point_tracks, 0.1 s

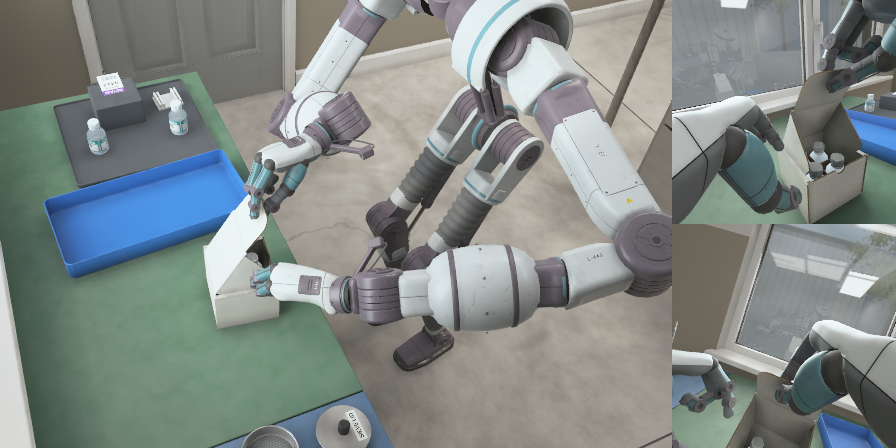R -143 -25 1350, -42 89 18, -69 -18 -70, 0, tips 22 52 152, 24 71 154, 9 54 81. L -113 121 1367, -39 20 90, 91 19 36, 38, tips 21 -17 153, 21 -98 154, 9 -54 93. Base. Camera 1234, 5 -68 -73
0: (285.3, 152.7, 1.329)
1: (263.9, 211.1, 1.357)
2: (255.8, 209.1, 1.343)
3: (0.022, 0.052, 0.152)
4: (0.024, 0.071, 0.154)
5: (0.009, 0.054, 0.081)
10: (297.8, 278.0, 1.259)
11: (290.4, 288.4, 1.378)
12: (261.8, 283.4, 1.357)
13: (0.021, -0.017, 0.153)
14: (0.021, -0.098, 0.154)
15: (0.009, -0.054, 0.093)
base: (0.000, 0.000, 0.000)

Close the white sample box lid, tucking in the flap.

0: (285.3, 152.7, 1.329)
1: (263.9, 211.2, 1.357)
2: (255.8, 209.1, 1.343)
3: (0.023, 0.060, 0.149)
4: (0.026, 0.062, 0.151)
5: (0.009, 0.055, 0.080)
10: (287.7, 284.5, 1.257)
11: (283.0, 285.5, 1.378)
12: (253.6, 286.5, 1.356)
15: (0.009, -0.055, 0.092)
